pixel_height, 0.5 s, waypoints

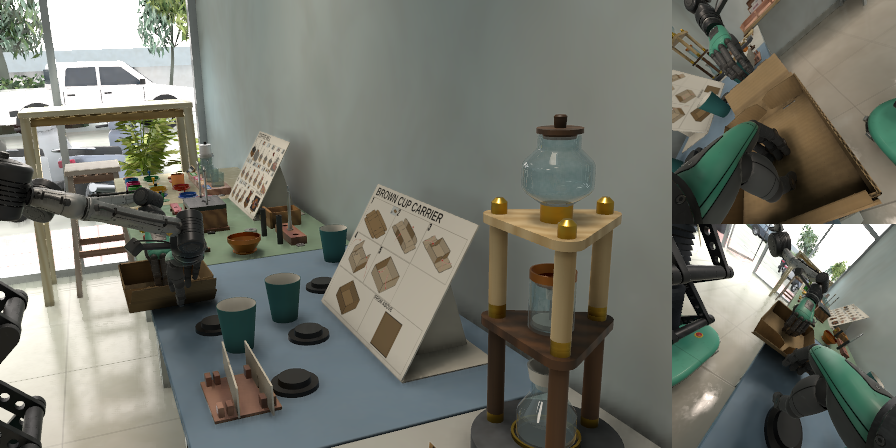R -346 478 1285, -7 98 17, -37 -18 91, 47, tips 15 34 125, 21 96 126, 4 96 125, -12 96 122, -28 97 106. L -465 540 1553, 0 100 0, -45 0 89, 25, tips 16 -28 123, 22 -68 124, 4 -69 125, -12 -72 122, -27 -74 110. Base. Camera 557, -1 25 97, 100 4 0

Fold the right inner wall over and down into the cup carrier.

R174280093512500505501t500500500i500500499m501503501r500500500l501500500 L158287002501500501507t500504501i500498501m500498501l500500500 B500500500
